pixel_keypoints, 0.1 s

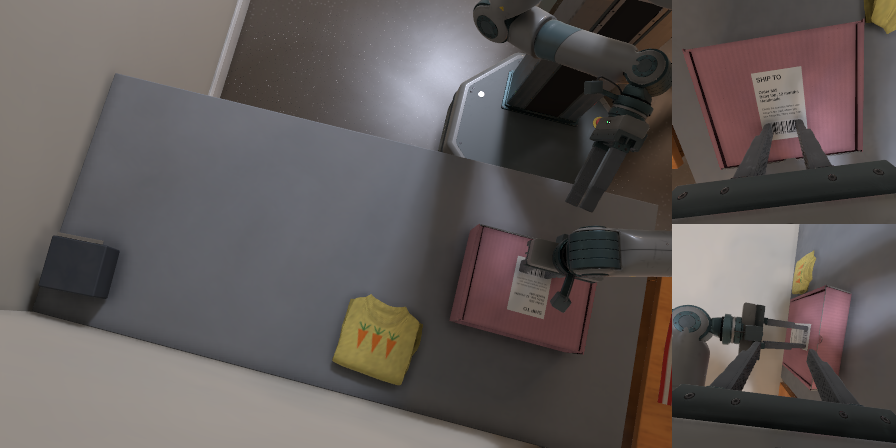R 465 -43 1073, -41 90 18, 11 -15 98, 80. L 409 92 1152, 0 18 98, -97 -26 5, 41. Base. Camera 1245, 0 -18 -98

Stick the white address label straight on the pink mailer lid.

R773378499751469496733460502 L721555500684560500713571500 B500500500
